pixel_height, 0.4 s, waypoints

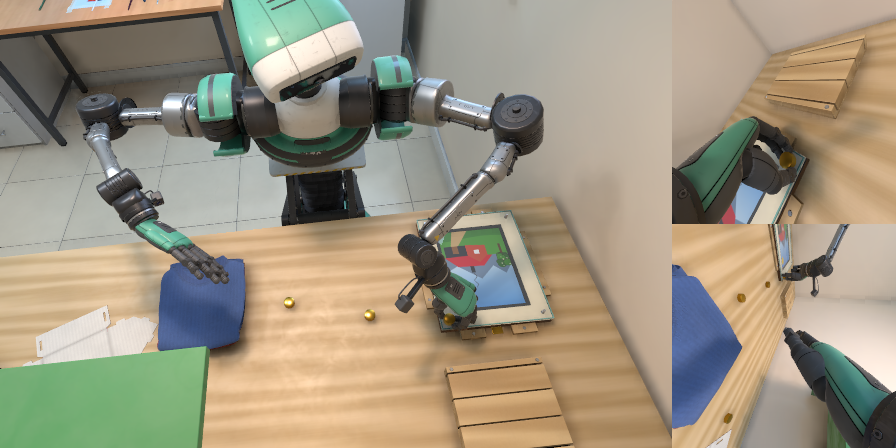R -368 732 368, -6 64 -76, 100 -1 -9, 30, tips 55 104 74, 27 144 97, 5 153 102, -18 145 97, -40 123 85. L 198 887 344, 0 100 1, -88 0 48, 18, tips 15 -29 124, 24 -62 126, 6 -60 125, -10 -40 65, -21 -39 58. Base. Camera 922, -5 82 57, 100 6 0

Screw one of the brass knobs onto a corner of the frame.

R176285190501500500499t500500500i500500499m500500500r500498501l500501499 L448317034501608501484t502479493i498513495m500509496r500500496l501499497 B500500500
